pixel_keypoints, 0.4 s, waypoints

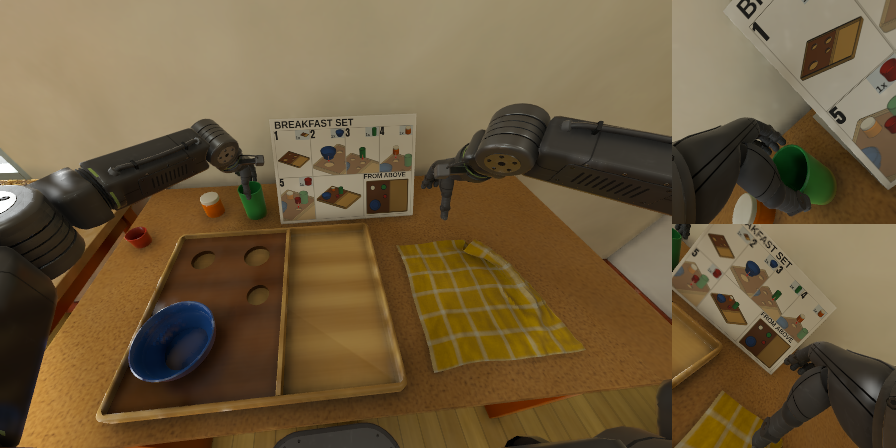R 207 -53 513, 0 70 71, -10 -71 70, 81, tips 13 -10 103, 18 89 104, 3 90 105, -11 90 102, -24 88 86. L -233 -102 668, 0 70 71, 9 71 -70, 67, tips 13 0 104, 17 -80 105, 3 -79 105, -10 -81 102, -24 -84 88. Base. Camera 504, 0 -70 -71

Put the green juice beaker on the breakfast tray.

R617382500 L405394525415463536418442509t500495500i500509500m500503501r500508500l500505502 B500500500
